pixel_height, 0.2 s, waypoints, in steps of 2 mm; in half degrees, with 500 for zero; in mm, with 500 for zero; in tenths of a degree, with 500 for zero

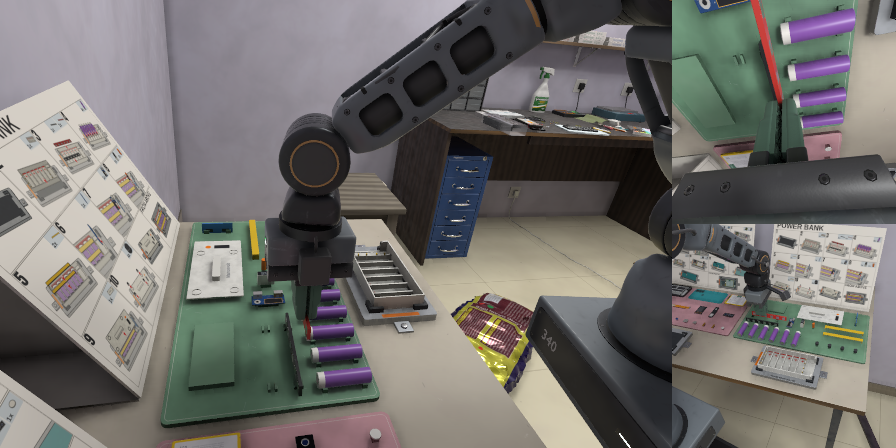R -9 312 413, 0 100 0, 97 0 22, 3. Base. Camera 1192, 4 44 90, 100 -9 0

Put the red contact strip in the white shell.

R328281443500500500498 B500500500
